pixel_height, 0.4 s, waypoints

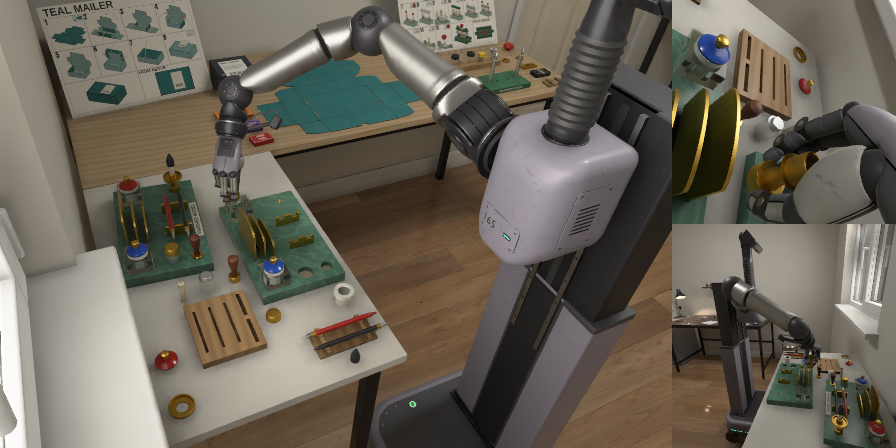R -172 716 916, -1 100 0, -13 0 -99, 20, tips 13 22 104, 20 55 105, 6 55 105, -8 36 47. Base. Camera 854, 4 65 76, 100 -6 0

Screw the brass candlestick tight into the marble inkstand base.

R272163144501455499485t501511497i499494499m499494497r500500500 B500500500
